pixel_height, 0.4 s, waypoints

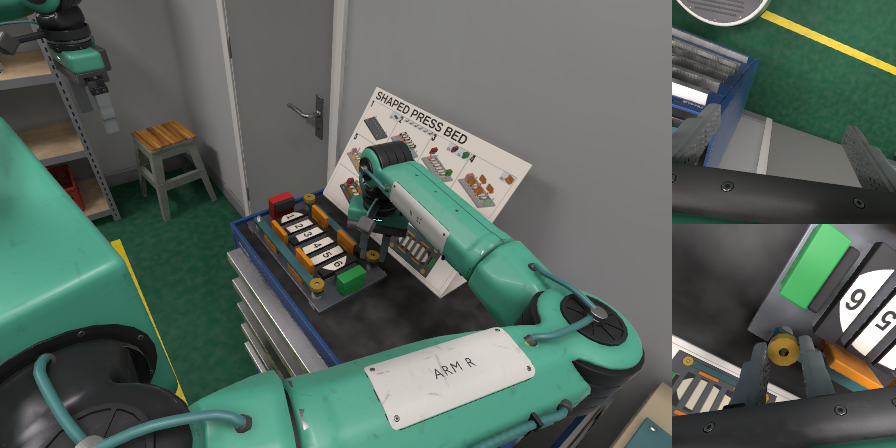R 101 536 549, 0 100 0, -98 0 20, 27. L -428 318 665, 0 100 0, -73 0 69, 110. Base. Camera 593, 3 64 76, 100 -5 0

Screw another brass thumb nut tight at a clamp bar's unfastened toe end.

R372252057500600500493 L097115275500500500500 B500500500
